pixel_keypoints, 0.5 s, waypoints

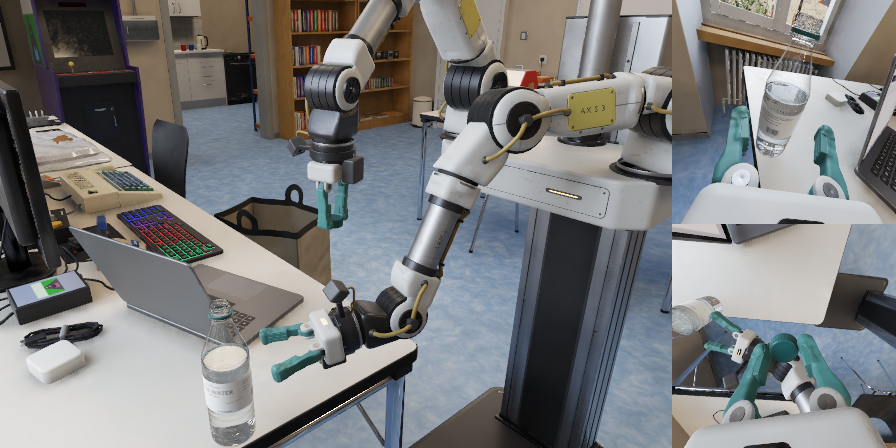R -4 -13 773, 0 93 38, 51 -32 80, 30. L -86 179 686, -94 25 -23, -31 -35 88, 72. Camera 543, -1 -93 -38

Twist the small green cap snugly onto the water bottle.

R497370501491489505503477496 L511655497
